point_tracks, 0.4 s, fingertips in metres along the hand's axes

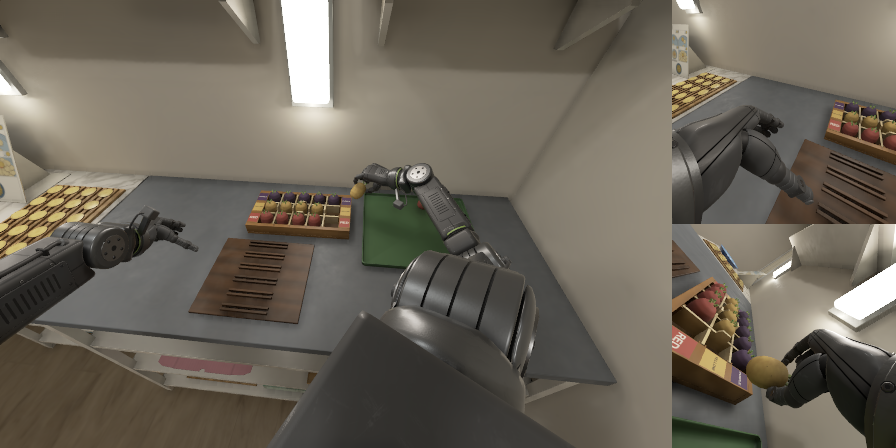R 83 -122 816, -36 24 90, -80 -58 -16, 20, tips 13 17 104, 13 60 105, 6 37 53, -8 36 47, -18 35 42. L -348 29 589, 49 31 82, 66 49 -58, 81, tips 13 10 103, 18 -89 104, 3 -90 105, -11 -90 102, -24 -88 86. Base. Head -54 45. Camera 1471, 0 -70 -71
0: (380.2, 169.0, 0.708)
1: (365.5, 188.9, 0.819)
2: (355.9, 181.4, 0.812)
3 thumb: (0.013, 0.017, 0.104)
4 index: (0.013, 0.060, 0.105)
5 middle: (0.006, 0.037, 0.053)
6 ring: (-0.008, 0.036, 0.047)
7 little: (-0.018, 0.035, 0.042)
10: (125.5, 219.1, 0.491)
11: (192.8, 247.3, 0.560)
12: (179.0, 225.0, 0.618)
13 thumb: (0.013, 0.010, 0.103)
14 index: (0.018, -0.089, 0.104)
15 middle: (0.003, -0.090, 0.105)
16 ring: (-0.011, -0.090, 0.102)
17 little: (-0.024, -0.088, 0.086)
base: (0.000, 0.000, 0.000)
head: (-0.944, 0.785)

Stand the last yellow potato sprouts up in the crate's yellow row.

0: (365.6, 180.6, 0.685)
1: (347.7, 186.6, 0.798)
2: (340.7, 186.2, 0.787)
3 thumb: (0.014, 0.036, 0.100)
4 index: (0.015, 0.041, 0.100)
6 ring: (-0.008, 0.035, 0.047)
7 little: (-0.018, 0.034, 0.043)
10: (125.6, 219.1, 0.491)
11: (192.8, 247.2, 0.560)
12: (179.0, 224.9, 0.618)
